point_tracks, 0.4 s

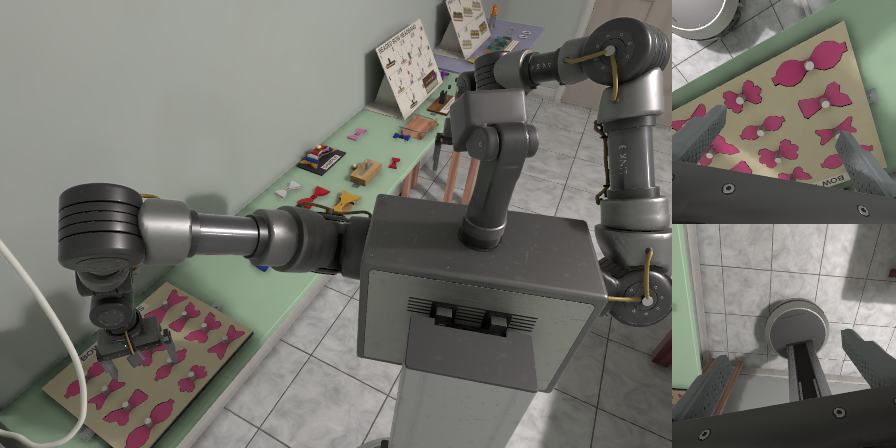R 307 -139 1123, 0 75 66, 98 14 -16, 110. L -411 300 978, 0 75 66, -94 22 -24, 110. Base. Camera 1953, 0 -75 -66
0: (468.8, 123.1, 1.044)
1: (432.7, 163.5, 1.134)
2: (486.6, 169.9, 1.113)
10: (126.1, 329.8, 0.898)
11: (110.9, 372.0, 0.962)
12: (174.4, 354.2, 0.994)
base: (0.000, 0.000, 0.000)

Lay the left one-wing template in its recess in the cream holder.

done
